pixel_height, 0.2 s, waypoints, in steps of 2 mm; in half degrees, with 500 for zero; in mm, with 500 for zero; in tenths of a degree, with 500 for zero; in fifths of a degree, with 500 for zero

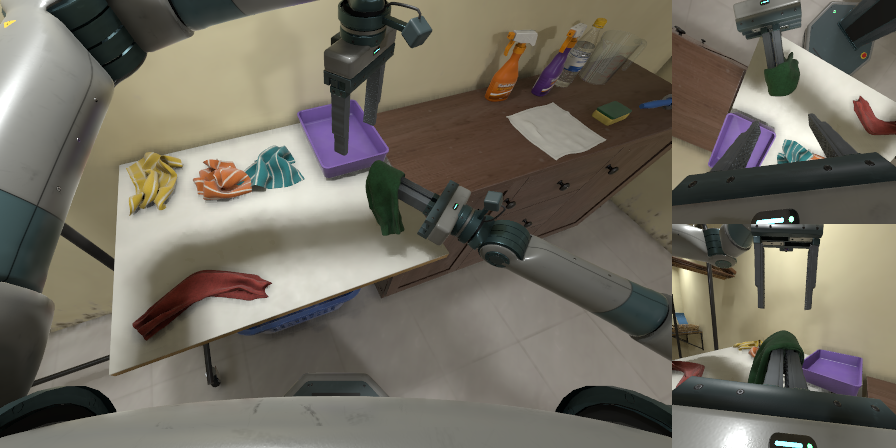R 92 447 414, -82 -8 56, 55 12 83, 4. L 37 363 450, 0 100 0, -56 0 -83, 89. Base. Head 0 56. Camera 1444, 0 83 56, 100 0 0

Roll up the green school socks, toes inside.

R380178496465498515497 L356132539500499500500 B500500499 E500500
